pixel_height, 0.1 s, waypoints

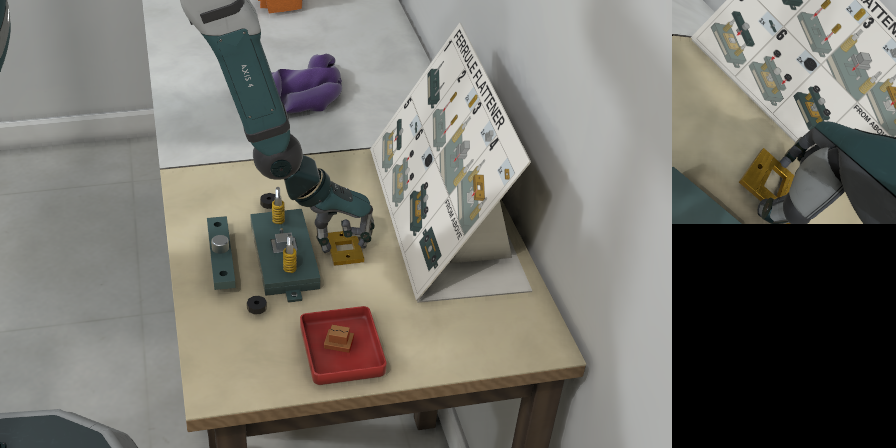R 37 1115 1301, 0 100 0, 98 0 18, 30, tips 15 14 124, 15 75 125, 6 44 68. Base. Camera 1129, 1 64 77, 100 -2 0

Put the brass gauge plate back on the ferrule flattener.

R343235030501500500486t501523496i502480496m501500497 B500500501
